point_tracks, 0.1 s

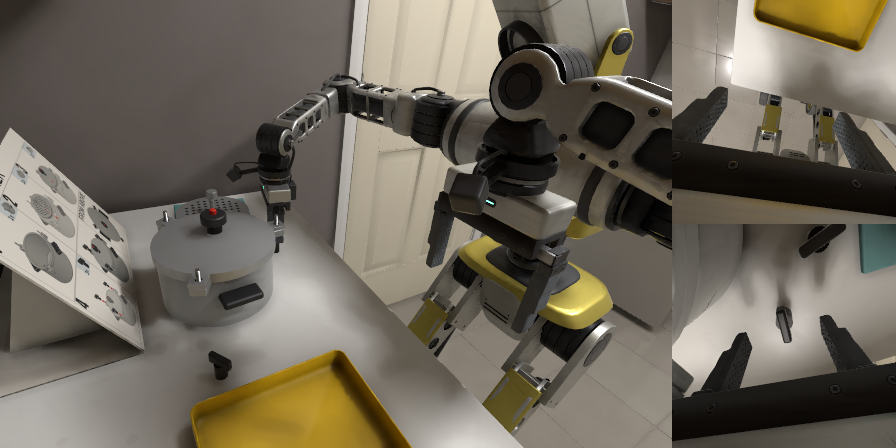R -141 11 862, -8 87 49, -32 -48 82, 72. L 153 66 411, -8 87 49, -52 -45 72, 110. Base. Camera 501, 7 -87 -49
0: (273.7, 179.4, 0.803)
1: (277.7, 238.1, 0.824)
2: (270.4, 218.3, 0.899)
10: (506.9, 182.5, 0.353)
11: (432.2, 253.4, 0.458)
12: (527.4, 321.3, 0.364)
base: (0.000, 0.000, 0.000)

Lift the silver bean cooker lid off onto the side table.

0: (271.0, 160.2, 0.776)
1: (274.2, 221.4, 0.796)
2: (268.9, 202.4, 0.873)
10: (507.0, 182.6, 0.353)
11: (432.2, 253.4, 0.458)
12: (527.5, 321.3, 0.364)
